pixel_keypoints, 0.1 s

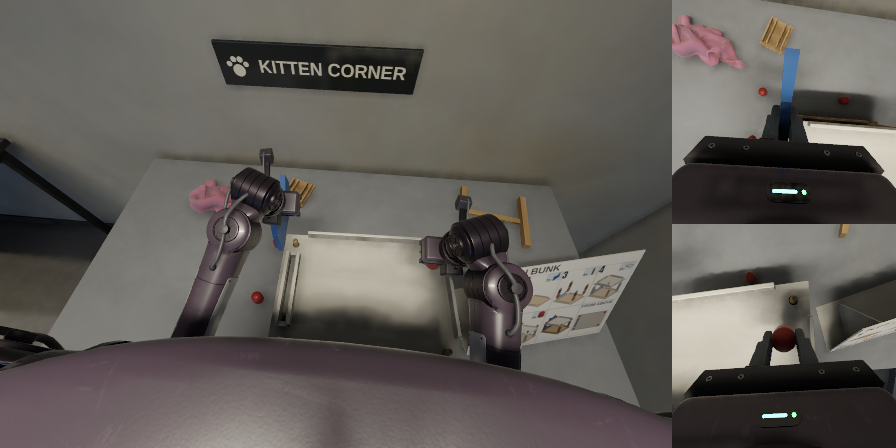R 227 83 625, 3 29 96, 99 8 -5, 32. L -130 -35 672, 3 10 100, 100 5 -3, 12. Base. Camera 879, 0 -52 -85

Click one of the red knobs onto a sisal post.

R618537500593552498602553501 L434465499451478500442477499 B444489500
